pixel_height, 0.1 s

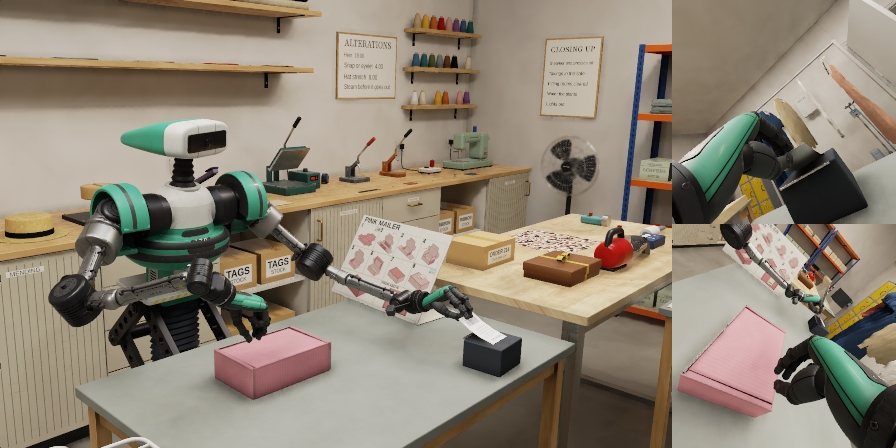R -189 580 1453, 14 98 12, 77 -19 61, 5, tips 15 37 124, 24 57 126, 6 57 125, -10 40 66, -21 39 60. L 361 608 1683, 69 42 -59, -31 91 28, 0, tips 15 -40 124, 23 -51 125, 6 -51 125, -10 -41 57, -21 -40 52. Base. Camera 726, 0 21 98, 100 -1 0

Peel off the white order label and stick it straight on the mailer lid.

R252334146500500500501t500500500i499500500m500500500r500500501l501500500 L466304148500500500500t501490497i499504498m500505498r499499499l500500500 B500500500
